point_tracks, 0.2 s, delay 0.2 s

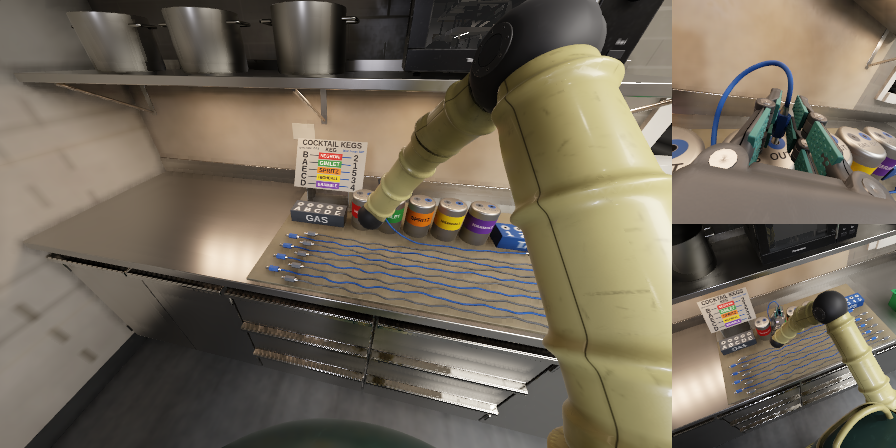R 241 -140 851, 56 -50 66, 83 35 -44, 18. Base. Camera 603, 0 -80 -59
0: (385.2, 199.7, 0.772)
1: (393.6, 184.8, 0.859)
2: (403.2, 187.5, 0.842)
base: (0.000, 0.000, 0.000)

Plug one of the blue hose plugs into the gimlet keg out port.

0: (385.2, 201.8, 0.777)
1: (395.7, 187.8, 0.861)
2: (400.8, 189.3, 0.852)
